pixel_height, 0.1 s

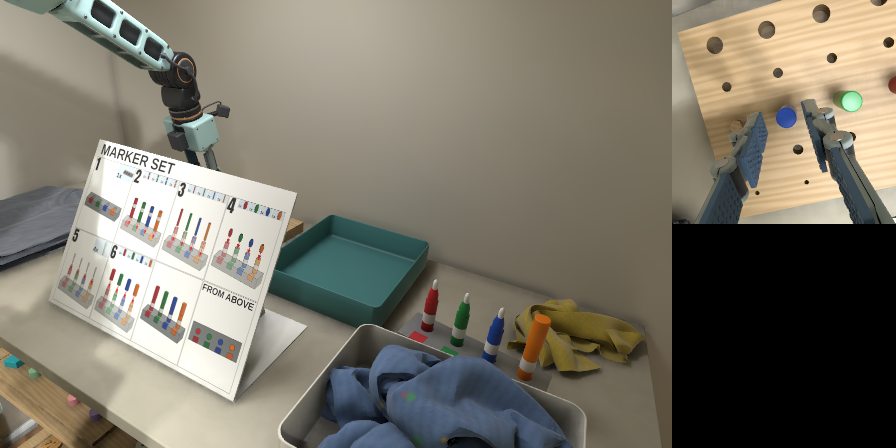R -269 388 944, 14 97 22, 84 0 -54, 37. Base. Camera 494, 3 44 90, 100 -6 0

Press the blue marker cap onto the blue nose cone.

R211194091 B500500500
